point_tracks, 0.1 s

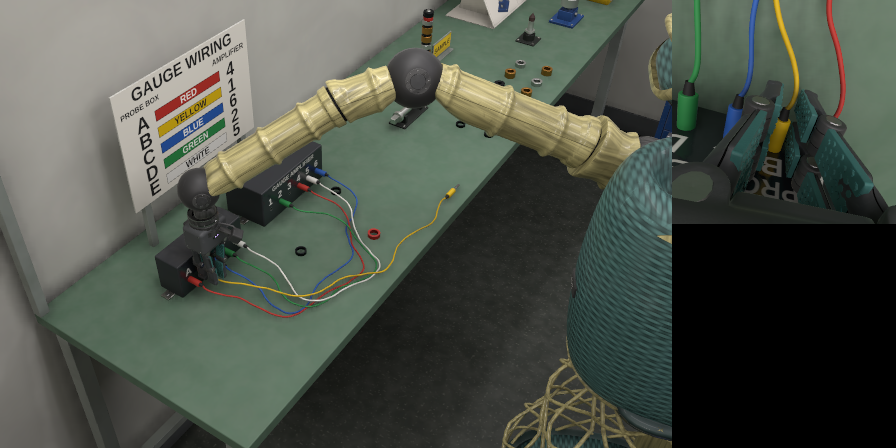R -275 104 1677, 1 76 66, -56 55 -62, 14. Base. Camera 1226, 0 -76 -65
0: (204.5, 229.4, 1.598)
1: (216.0, 265.5, 1.688)
2: (205.7, 274.7, 1.666)
base: (0.000, 0.000, 0.000)

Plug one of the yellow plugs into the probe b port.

0: (204.3, 229.8, 1.598)
1: (217.5, 264.5, 1.691)
2: (204.0, 276.5, 1.662)
